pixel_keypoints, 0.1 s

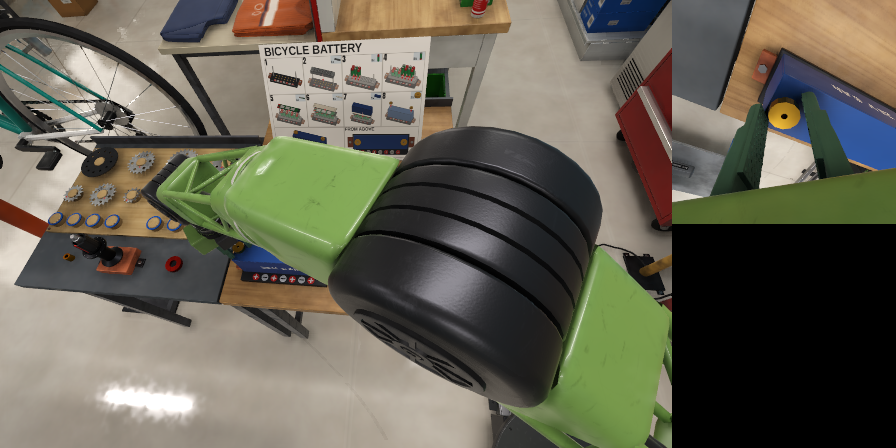R -220 58 726, 13 47 87, 81 -56 18, 34. Camera 727, -12 -47 -88

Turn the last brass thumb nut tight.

R380500500394546500414526500
